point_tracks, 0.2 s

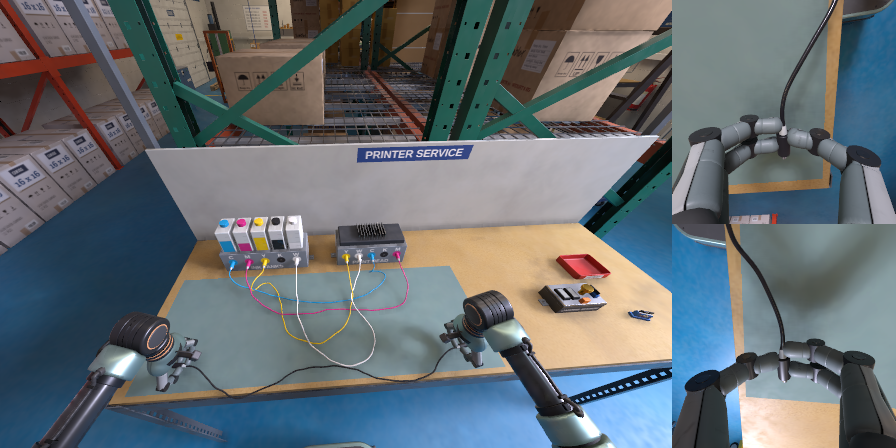R 358 357 651, 12 72 68, -25 -64 72, 5, tips 0 -13 128, 12 7 129, -12 11 130. L -418 390 611, -11 73 68, -12 67 -74, 5, tips 0 11 128, 12 -9 129, -12 -11 130. Base. Camera 1588, 0 -75 -66
0: (470.6, 329.4, 0.569)
1: (461.1, 350.4, 0.642)
2: (455.6, 341.5, 0.660)
3: (0.000, -0.013, 0.128)
4: (0.012, 0.007, 0.129)
5: (-0.012, 0.011, 0.130)
10: (163.8, 350.9, 0.530)
11: (178.9, 371.2, 0.602)
12: (184.6, 360.9, 0.620)
13: (0.000, 0.011, 0.128)
14: (0.012, -0.009, 0.129)
15: (-0.012, -0.011, 0.130)
base: (0.000, 0.000, 0.000)

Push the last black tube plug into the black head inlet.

0: (459.9, 317.3, 0.577)
1: (451.2, 337.6, 0.654)
2: (445.9, 331.0, 0.668)
3: (0.000, 0.003, 0.119)
4: (0.012, -0.007, 0.121)
5: (-0.012, -0.003, 0.123)
10: (176.9, 336.3, 0.542)
11: (191.0, 355.6, 0.618)
12: (196.3, 348.1, 0.632)
13: (0.000, -0.009, 0.113)
14: (0.012, 0.007, 0.118)
15: (-0.012, 0.008, 0.118)
